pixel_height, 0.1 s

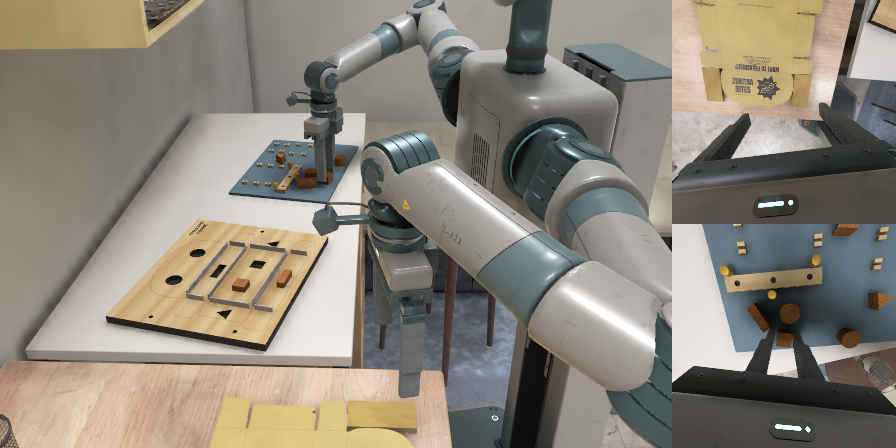R -45 726 1528, 0 100 0, 46 0 89, 36. L 62 554 633, 0 100 0, -16 0 99, 128. Base. Camera 761, -1 50 87, 100 3 0

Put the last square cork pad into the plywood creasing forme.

R325172035500500500464 L394348207 B500500500
